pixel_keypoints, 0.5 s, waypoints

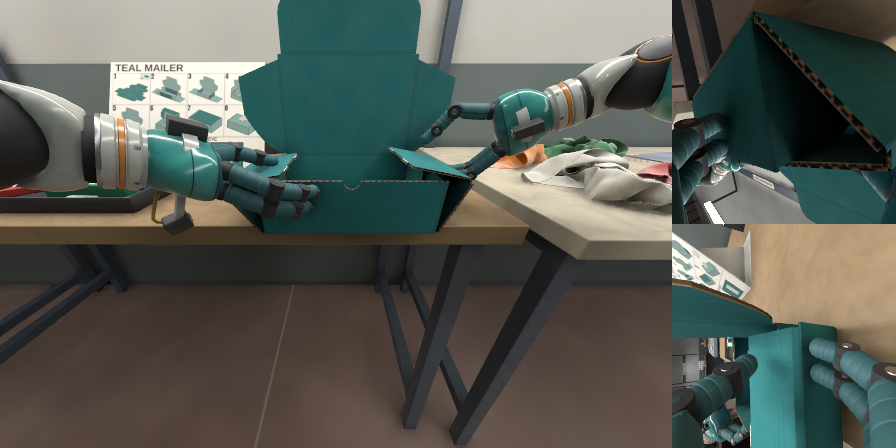R 172 -122 388, -81 22 54, 49 77 42, 42, tips 0 -30 145, 12 28 146, -12 29 146. L -69 -63 306, 71 -2 71, -58 -59 56, 92, tips 0 55 145, 12 -54 147, -12 -54 146. Base. Head 0 28. Camera 963, 0 -88 -47

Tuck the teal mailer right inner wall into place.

R687366528598386524604425512t500510500i500492500m500501500 L345411508434411494466460519t500496500i500500500m500501500 B500500500
